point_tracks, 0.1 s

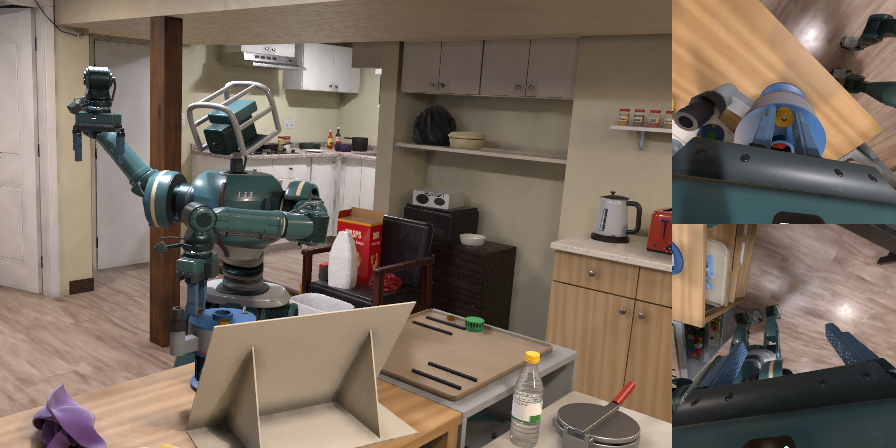R -635 -176 1810, -5 98 18, -98 -9 19, 110. L -314 189 1526, -6 98 18, 29 -16 94, 24. Base. Camera 652, 5 -98 -18
0: (97.4, 112.0, 1.788)
1: (120.3, 158.9, 1.798)
2: (76.0, 155.7, 1.822)
10: (196.8, 255.1, 1.504)
11: (200.5, 304.2, 1.546)
12: (191.0, 309.5, 1.505)
base: (0.000, 0.000, 0.000)

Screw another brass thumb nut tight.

0: (97.3, 112.0, 1.788)
1: (120.2, 158.9, 1.798)
2: (75.9, 155.7, 1.822)
10: (196.8, 255.0, 1.505)
11: (202.0, 305.3, 1.539)
12: (188.6, 308.1, 1.514)
